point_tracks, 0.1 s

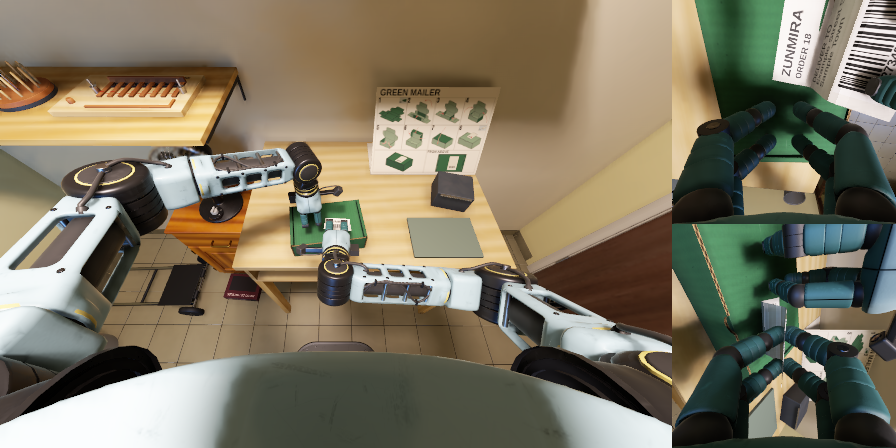R 2 14 620, 2 -42 91, 2 -91 -42, 0, tips 19 -5 130, 19 6 131, -19 4 131, -19 -7 130. L -73 -17 675, 0 53 85, 15 84 -52, 15, tips 19 16 131, 19 -16 131, -19 -16 131, -19 16 131. Base. Head 0 58. Camera 1524, 0 -53 -85
0: (335.0, 251.4, 0.511)
1: (335.8, 231.3, 0.624)
2: (336.0, 224.8, 0.615)
3: (0.019, -0.005, 0.130)
4: (0.019, 0.006, 0.131)
5: (-0.019, 0.004, 0.131)
6: (-0.019, -0.007, 0.130)
10: (306.5, 191.7, 0.573)
11: (311.3, 222.3, 0.666)
12: (310.3, 212.7, 0.684)
13: (0.019, 0.016, 0.131)
14: (0.019, -0.016, 0.131)
15: (-0.019, -0.016, 0.131)
16: (-0.019, 0.016, 0.131)
base: (0.000, 0.000, 0.000)
head: (0.001, 1.011)

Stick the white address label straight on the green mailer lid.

0: (334.6, 246.0, 0.505)
1: (335.4, 231.4, 0.621)
2: (335.6, 224.6, 0.615)
3: (0.019, 0.007, 0.124)
4: (0.019, -0.012, 0.120)
5: (-0.019, -0.015, 0.120)
6: (-0.019, 0.009, 0.122)
10: (307.1, 195.0, 0.585)
11: (311.8, 224.6, 0.678)
12: (310.8, 215.0, 0.696)
15: (-0.019, -0.016, 0.132)
16: (-0.019, 0.016, 0.132)
